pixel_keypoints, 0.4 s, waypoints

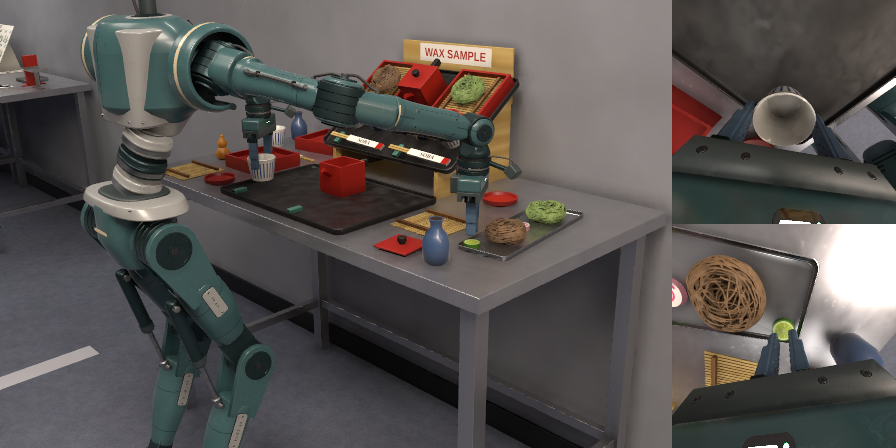R 284 8 1638, 3 94 34, -33 33 -89, 14. L -198 -168 2089, 3 94 33, -33 32 -89, 75. Base. Camera 606, -3 -94 -33

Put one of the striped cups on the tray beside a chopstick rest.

R635422500635500500633508500 L424349502420421504434408501 B500500500
